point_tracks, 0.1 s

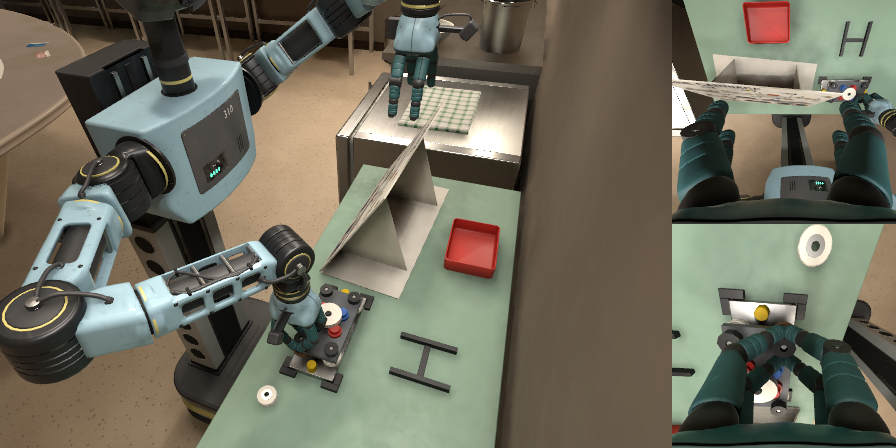R -65 208 774, 5 74 67, -96 -16 24, 0, tips 19 -5 131, 19 7 131, -19 6 131, -19 -6 130. L 136 -229 739, 4 74 67, -37 63 -68, 112, tips 19 66 131, 19 -66 131, -19 -66 131, -19 66 131. Base. Camera 729, -5 -74 -67
0: (292.4, 294.8, 0.694)
1: (304.9, 337.1, 0.772)
2: (294.8, 334.6, 0.776)
3: (0.019, -0.005, 0.131)
4: (0.019, 0.007, 0.131)
5: (-0.019, 0.006, 0.131)
6: (-0.019, -0.006, 0.130)
10: (418.0, 20.5, 0.659)
11: (402.4, 109.9, 0.694)
12: (420.5, 78.2, 0.784)
13: (0.019, 0.066, 0.131)
14: (0.019, -0.066, 0.131)
15: (-0.019, -0.066, 0.131)
16: (-0.019, 0.066, 0.131)
base: (0.000, 0.000, 0.000)

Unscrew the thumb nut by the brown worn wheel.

0: (292.3, 294.8, 0.694)
1: (303.7, 340.8, 0.765)
2: (295.7, 330.9, 0.782)
3: (0.019, -0.012, 0.131)
4: (0.019, 0.011, 0.131)
5: (-0.019, 0.012, 0.131)
6: (-0.019, -0.011, 0.131)
10: (417.8, 20.3, 0.659)
11: (402.4, 109.8, 0.694)
12: (420.5, 78.0, 0.784)
